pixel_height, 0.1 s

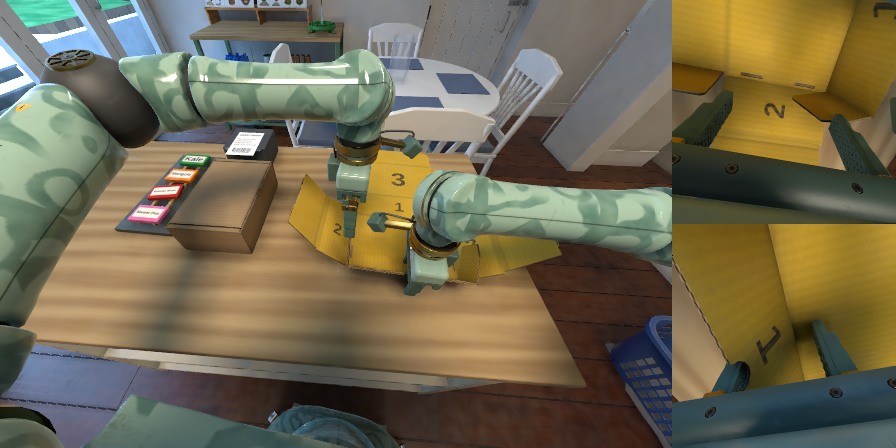R 145 404 203, 2 100 5, 16 -6 99, 55. L 34 324 300, 1 100 -4, -18 -4 -98, 100. Base. Camera 421, 0 77 63, 100 0 0

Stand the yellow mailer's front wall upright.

R409273018500500500460 L352213087503500500501 B500500500
